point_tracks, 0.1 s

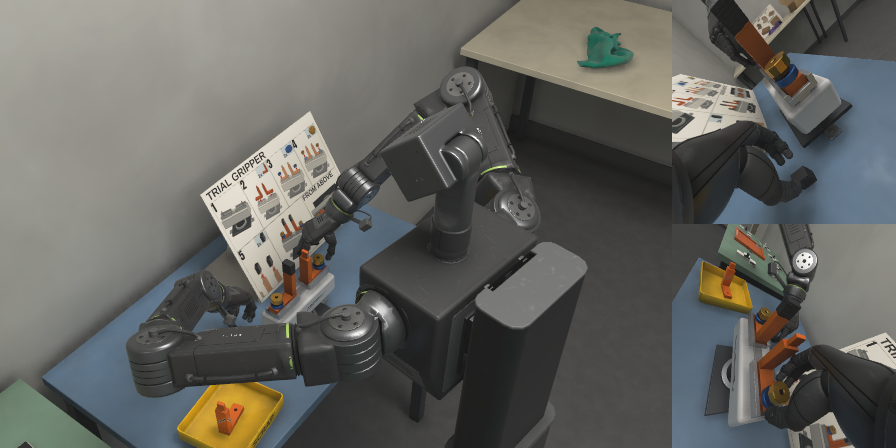R -40 77 1652, 1 76 65, -96 18 -19, 31, tips 12 17 105, 20 61 105, 5 61 105, -8 34 55, -18 33 50. L -210 218 1629, 0 76 65, -58 53 -61, 27, tips 12 -20 104, 20 -59 106, 5 -59 105, -8 -34 55, -18 -33 50. Base. Camera 2035, -1 -76 -65
0: (316.0, 216.3, 1.574)
1: (328.4, 255.1, 1.657)
2: (306.4, 259.3, 1.647)
3: (0.012, 0.017, 0.105)
4: (0.020, 0.061, 0.105)
5: (0.005, 0.061, 0.105)
6: (-0.008, 0.034, 0.055)
7: (-0.018, 0.033, 0.050)
10: (235.3, 283.2, 1.550)
11: (233.3, 327.8, 1.614)
12: (247.2, 314.8, 1.643)
13: (0.012, -0.020, 0.104)
14: (0.020, -0.059, 0.106)
15: (0.005, -0.059, 0.105)
16: (-0.008, -0.034, 0.055)
17: (-0.018, -0.033, 0.050)
base: (0.000, 0.000, 0.000)

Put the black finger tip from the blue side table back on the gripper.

0: (315.6, 216.5, 1.574)
1: (326.0, 255.7, 1.656)
2: (307.9, 259.1, 1.648)
3: (0.012, 0.022, 0.105)
4: (0.020, 0.056, 0.105)
5: (0.005, 0.056, 0.105)
7: (-0.017, 0.033, 0.050)
10: (235.1, 283.2, 1.550)
11: (233.2, 327.8, 1.614)
12: (247.1, 314.9, 1.643)
17: (-0.018, -0.033, 0.051)
